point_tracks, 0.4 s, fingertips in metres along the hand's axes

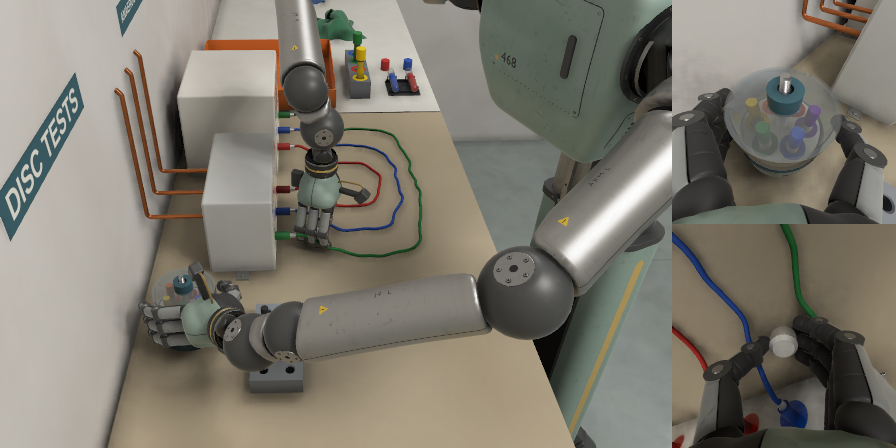R -31 18 1227, -3 79 61, -35 56 -75, 28, tips 0 -24 145, 23 19 147, 0 22 147, -23 20 146. L -241 129 1018, -56 -12 82, 79 -36 49, 112, tips 0 66 144, 23 -64 147, 0 -64 146, -23 -64 146. Base. Camera 790, 2 -79 -62
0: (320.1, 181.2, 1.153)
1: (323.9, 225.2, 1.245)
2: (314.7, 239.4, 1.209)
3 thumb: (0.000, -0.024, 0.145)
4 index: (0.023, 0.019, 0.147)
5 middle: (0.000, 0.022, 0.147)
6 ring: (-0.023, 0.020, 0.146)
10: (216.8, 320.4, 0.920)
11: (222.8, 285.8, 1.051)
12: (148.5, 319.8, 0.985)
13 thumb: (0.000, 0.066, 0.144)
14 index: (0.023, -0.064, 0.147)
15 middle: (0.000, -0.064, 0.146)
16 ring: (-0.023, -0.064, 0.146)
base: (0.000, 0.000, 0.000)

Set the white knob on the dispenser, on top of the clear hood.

0: (320.2, 181.3, 1.153)
1: (322.3, 227.8, 1.238)
2: (316.4, 236.9, 1.215)
3 thumb: (0.000, -0.005, 0.138)
4 index: (0.023, 0.009, 0.143)
5 middle: (0.000, 0.006, 0.142)
6 ring: (-0.023, 0.010, 0.143)
10: (221.8, 340.0, 0.941)
11: (220.8, 294.6, 1.061)
12: (154.6, 325.3, 1.002)
13 thumb: (0.000, 0.060, 0.145)
14 index: (0.023, -0.059, 0.147)
15 middle: (0.000, -0.058, 0.147)
16 ring: (-0.023, -0.059, 0.147)
